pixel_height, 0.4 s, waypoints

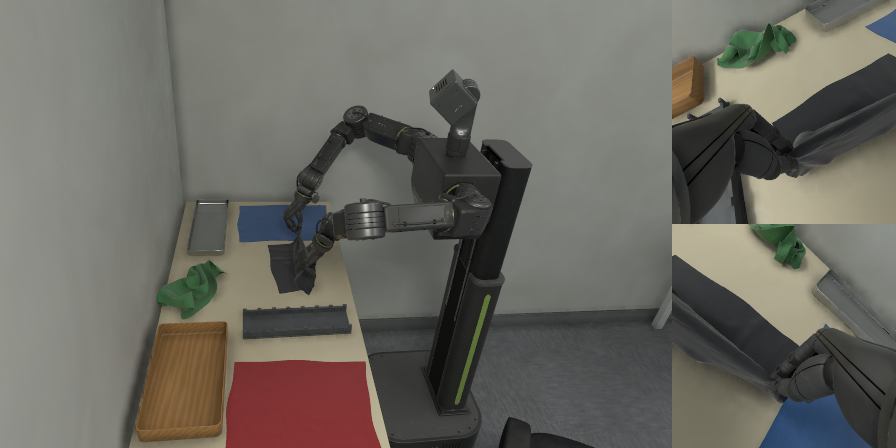R -67 995 1555, 28 96 -5, -94 26 -22, 0, tips 13 34 105, 18 42 106, 4 40 106, -10 38 102, -23 40 92. L -9 981 1324, 19 93 32, 94 -27 23, 0, tips 13 -32 105, 18 -42 105, 3 -39 106, -10 -38 103, -23 -40 92. Base. Camera 1069, 4 52 85, 100 -7 0

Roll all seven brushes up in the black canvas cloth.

R292230076501503491500t504534480i497481490m500489494r500500500l500500500 L303267089504502491500t504466481i497519490m502511493l500500500 B500500500
